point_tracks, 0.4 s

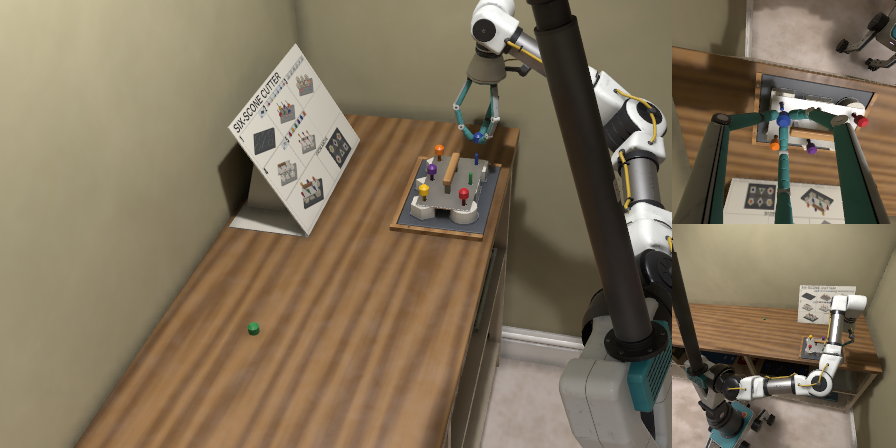R 325 -200 1841, -1 82 58, -61 45 -65, 17, tips 0 -16 199, 12 7 200, -13 7 199. Base. Camera 1074, -7 -80 -59
0: (483.5, 87.4, 1.772)
1: (481.2, 132.4, 1.853)
2: (473.2, 138.6, 1.829)
3: (0.000, -0.016, 0.199)
4: (0.012, 0.007, 0.200)
5: (-0.013, 0.007, 0.199)
base: (0.000, 0.000, 0.000)

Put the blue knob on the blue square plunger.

0: (482.5, 92.1, 1.779)
1: (478.8, 137.7, 1.856)
2: (474.0, 141.4, 1.842)
3: (-0.001, -0.007, 0.196)
4: (0.004, 0.002, 0.197)
5: (-0.002, -0.001, 0.194)
